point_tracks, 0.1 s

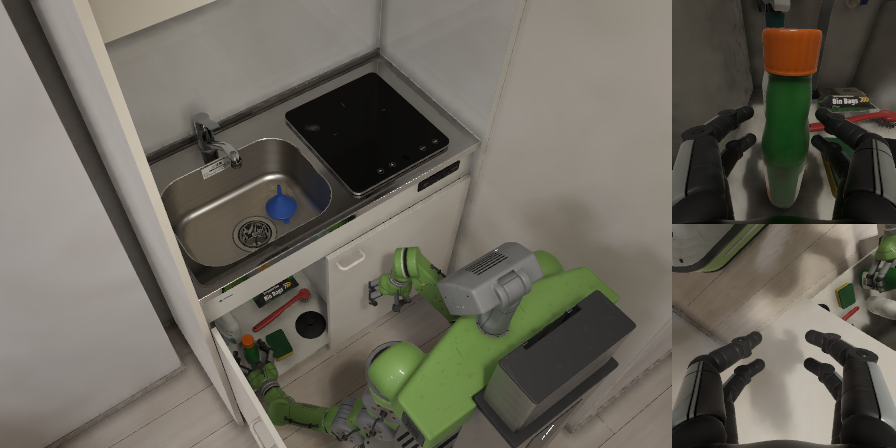R 147 218 1848, -17 47 87, -99 -10 -14, 47, tips 18 -32 146, 18 32 146, -18 32 146, -18 -32 146. L -282 416 2047, -49 -56 67, 87 -40 29, 68, tips 18 42 147, 18 -42 147, -18 -42 147, -18 42 147. Camera 2004, -1 -59 -81
0: (395.1, 281.1, 1.744)
1: (396.1, 297.9, 1.852)
2: (373.8, 296.1, 1.843)
3: (0.018, -0.032, 0.146)
4: (0.018, 0.032, 0.146)
5: (-0.018, 0.032, 0.146)
6: (-0.018, -0.032, 0.146)
10: (263.6, 377.5, 1.966)
11: (260.8, 344.6, 2.060)
12: (236.2, 357.1, 2.034)
13: (0.018, 0.042, 0.147)
14: (0.018, -0.042, 0.147)
15: (-0.018, -0.042, 0.147)
16: (-0.018, 0.042, 0.147)

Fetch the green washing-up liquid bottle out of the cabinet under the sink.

0: (395.2, 281.1, 1.744)
1: (396.3, 297.9, 1.852)
2: (373.8, 296.1, 1.843)
4: (0.018, 0.032, 0.147)
5: (-0.018, 0.032, 0.147)
6: (-0.018, -0.032, 0.147)
10: (263.4, 377.4, 1.966)
11: (260.3, 344.7, 2.059)
12: (236.3, 356.8, 2.034)
13: (0.018, 0.040, 0.147)
14: (0.018, -0.040, 0.147)
15: (-0.018, -0.040, 0.147)
16: (-0.018, 0.040, 0.147)
